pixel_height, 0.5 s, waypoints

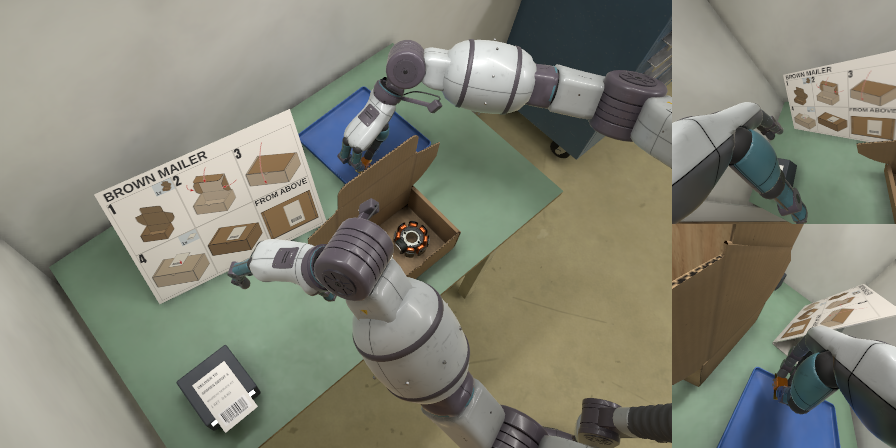R 59 1159 747, -1 100 1, -79 0 -61, 8, tips 19 45 151, 30 76 155, 6 70 152. L -87 923 348, 0 100 0, 97 0 -26, 119, tips 21 13 152, 30 -130 154, 6 -130 154. Base. Camera 1245, -1 90 45, 100 1 0

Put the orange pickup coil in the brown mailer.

R370143201499519500492t505519493i499482493m500498499 L287283321 B500500500
